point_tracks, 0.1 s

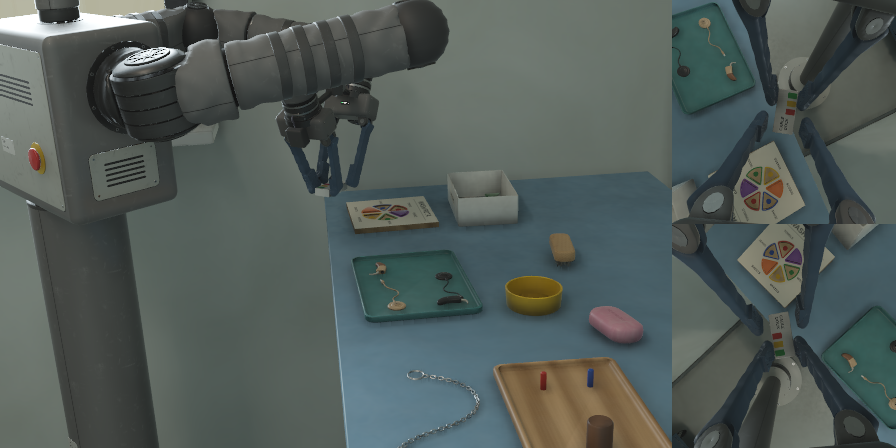R -22 -74 1719, 23 77 59, 86 13 -49, 31. L 3 -91 1758, -19 98 -8, -87 -12 49, 50. Camera 640, -6 -94 -34
0: (307.9, 130.5, 1.647)
1: (312.0, 182.3, 1.731)
2: (335.2, 185.2, 1.706)
10: (348.0, 115.2, 1.768)
11: (320.8, 174.0, 1.775)
12: (352.4, 177.5, 1.741)

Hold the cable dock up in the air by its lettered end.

0: (307.8, 130.5, 1.647)
1: (318.9, 183.1, 1.724)
2: (328.1, 184.3, 1.714)
10: (346.9, 117.9, 1.766)
11: (320.0, 176.9, 1.774)
12: (351.6, 180.4, 1.740)
